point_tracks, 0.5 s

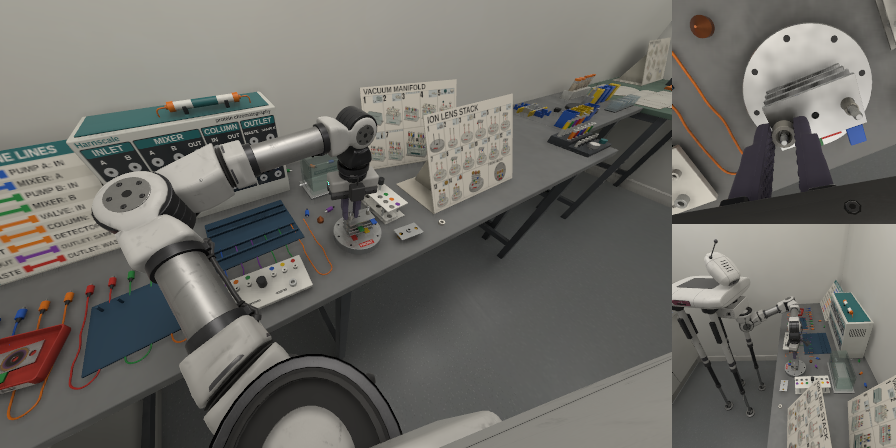R 38 -28 590, 0 70 72, 97 -19 18, 17. Base. Camera 505, 0 -70 -71
0: (351.7, 173.3, 0.504)
1: (342.5, 213.6, 0.587)
2: (356.1, 211.1, 0.594)
base: (0.000, 0.000, 0.000)

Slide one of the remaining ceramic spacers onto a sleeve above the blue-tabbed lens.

0: (351.6, 176.1, 0.510)
1: (346.0, 215.6, 0.592)
2: (352.5, 213.1, 0.599)
